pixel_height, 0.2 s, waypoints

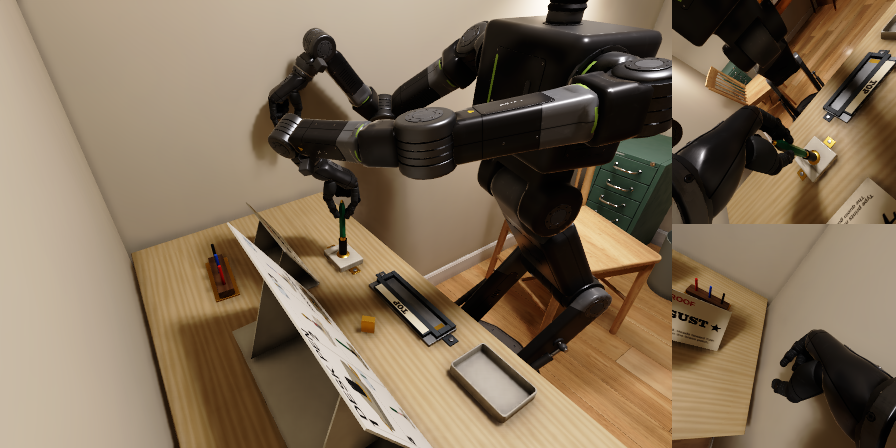R -145 365 1006, 0 100 0, -97 0 -23, 12, tips 15 28 125, 15 65 125, 6 44 75, -10 40 66, -21 39 59. L 0 487 753, -1 100 -1, -98 -1 -21, 7, tips 15 -36 124, 24 -57 125, 7 -57 125, -10 -40 62, -21 -39 57. Base. Camera 633, -2 57 82, 100 3 0

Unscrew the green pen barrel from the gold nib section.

R286125268500500500499t499500499i500500500m500500500r500500501l500500500 L341212145501437499493t501487496i498507498m499508496r500500497l500500498 B500500500
